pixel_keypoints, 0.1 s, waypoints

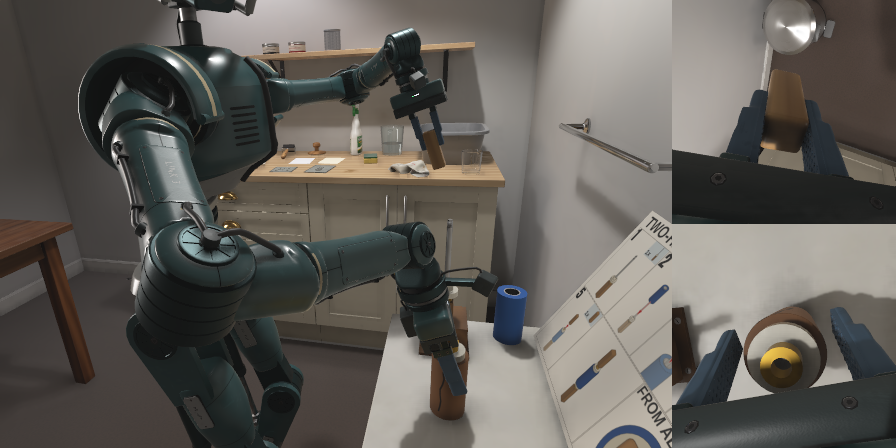R 176 213 616, 39 88 27, -14 34 -93, 72. L 211 -180 906, 35 91 23, -89 25 38, 27. Base. Camera 1291, -4 -94 -34

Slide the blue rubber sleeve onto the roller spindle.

R590601496613674495620735494 L579296499586380497603371501 B500500500
